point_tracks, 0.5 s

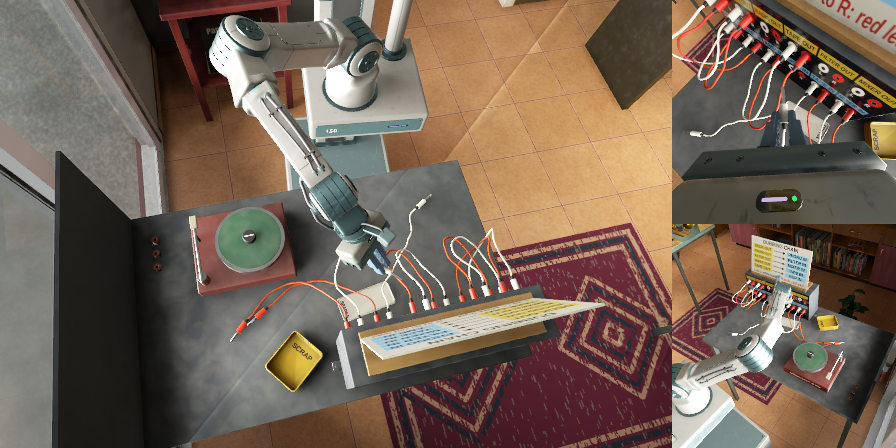R 97 87 896, 45 61 66, -54 77 -34, 11. Camera 1020, 5 -38 -93
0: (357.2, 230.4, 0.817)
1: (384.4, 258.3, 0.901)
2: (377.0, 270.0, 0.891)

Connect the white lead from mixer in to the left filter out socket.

0: (370.0, 229.0, 0.822)
1: (388.0, 268.2, 0.896)
2: (380.6, 273.6, 0.891)
